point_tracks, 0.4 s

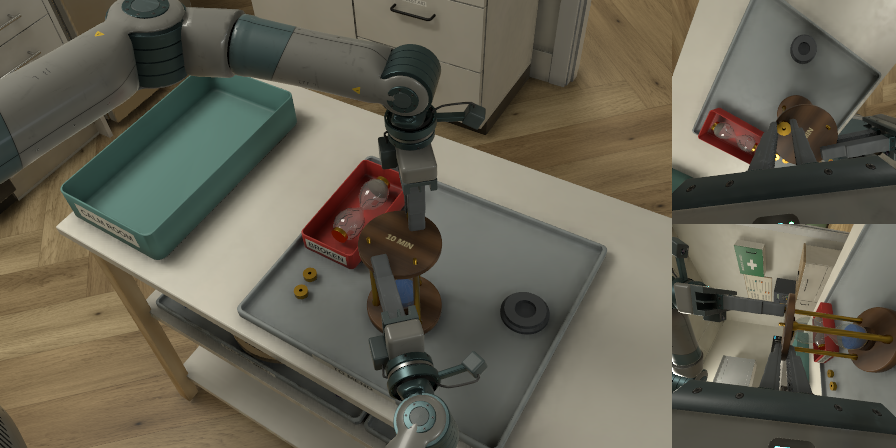R 67 65 1034, -18 -74 65, 11 64 76, 10. L 121 -14 1066, 11 64 76, 10 75 -65, 23. Base. Camera 1015, -11 -64 -76
0: (399.1, 334.2, 0.955)
1: (379.2, 260.5, 1.022)
2: (380.5, 272.6, 1.045)
10: (411.4, 158.0, 0.975)
11: (416.3, 224.2, 1.052)
12: (411.3, 203.3, 1.080)
base: (0.000, 0.000, 0.000)

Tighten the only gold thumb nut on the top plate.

0: (399.3, 334.4, 0.956)
1: (379.7, 262.8, 1.026)
2: (380.4, 270.7, 1.041)
10: (411.4, 157.9, 0.975)
11: (417.0, 227.2, 1.048)
12: (410.7, 200.5, 1.084)
